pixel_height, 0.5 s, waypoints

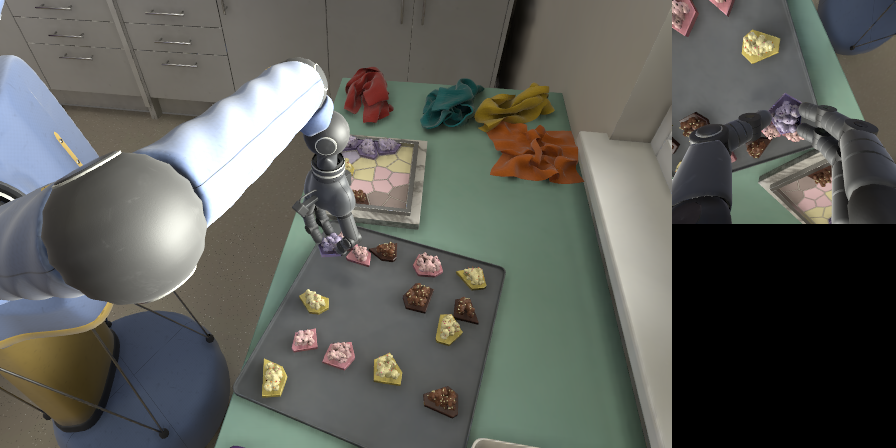R -31 739 657, 0 100 0, -67 0 74, 35, tips 0 -28 177, 15 29 178, -15 29 178. Base. Camera 835, -2 73 69, 100 3 0

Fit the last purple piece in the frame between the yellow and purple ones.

R336204102499407500485t500508498i500495499m500495499 B500500500
